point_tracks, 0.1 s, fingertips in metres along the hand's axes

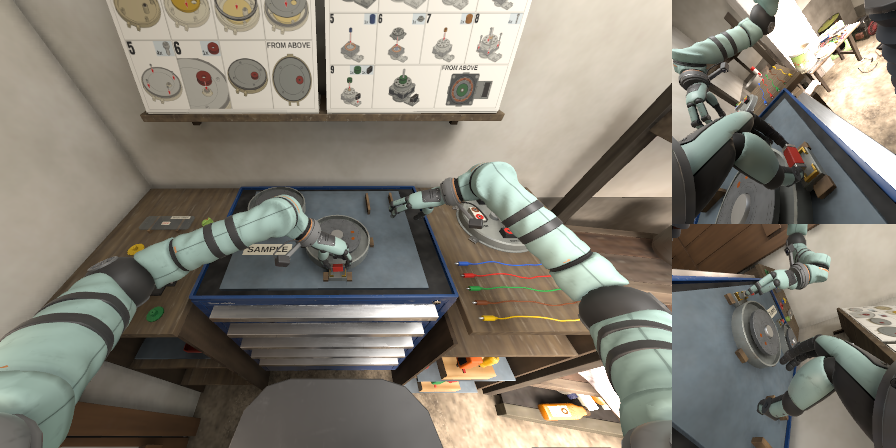R 186 -23 604, -20 39 90, -98 -14 -16, 54, tips 13 6 104, 17 72 105, 4 72 105. L 5 105 563, 12 69 71, -99 9 8, 19, tips 11 -17 104, 12 -59 105, 5 -38 52. Base. Head 0 45. Camera 543, 0 -69 -72
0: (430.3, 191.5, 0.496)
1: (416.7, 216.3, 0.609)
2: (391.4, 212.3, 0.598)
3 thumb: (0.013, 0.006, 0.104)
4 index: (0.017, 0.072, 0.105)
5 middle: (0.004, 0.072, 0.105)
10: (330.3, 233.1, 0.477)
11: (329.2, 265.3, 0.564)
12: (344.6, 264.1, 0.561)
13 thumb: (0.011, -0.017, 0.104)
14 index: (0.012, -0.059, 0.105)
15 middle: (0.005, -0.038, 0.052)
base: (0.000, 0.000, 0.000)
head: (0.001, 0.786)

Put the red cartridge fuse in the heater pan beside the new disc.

0: (430.3, 191.4, 0.496)
1: (416.8, 216.3, 0.610)
2: (391.3, 212.2, 0.598)
4 index: (0.017, 0.073, 0.105)
10: (329.3, 233.9, 0.480)
11: (332.0, 266.2, 0.565)
12: (341.2, 265.3, 0.563)
13 thumb: (0.014, -0.040, 0.097)
14 index: (0.016, -0.036, 0.097)
